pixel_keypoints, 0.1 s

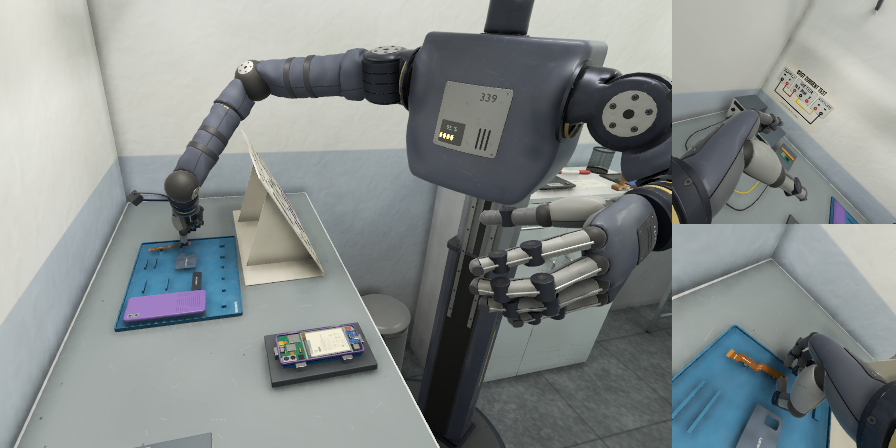R -404 46 1063, -5 89 45, -33 -44 84, 10, tips 17 29 107, 17 65 108, 7 43 74, -10 40 66, -21 39 60. L 140 16 364, -90 9 43, 37 -39 84, 96, tips 15 12 123, 21 -106 124, 4 -106 125, -13 -107 122, -28 -104 102. Base. Camera 555, 5 -89 -45

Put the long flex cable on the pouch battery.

R343466502349532499349521505t500500499i500500500m500500499r500500500l500500500 L813508499 B500500500
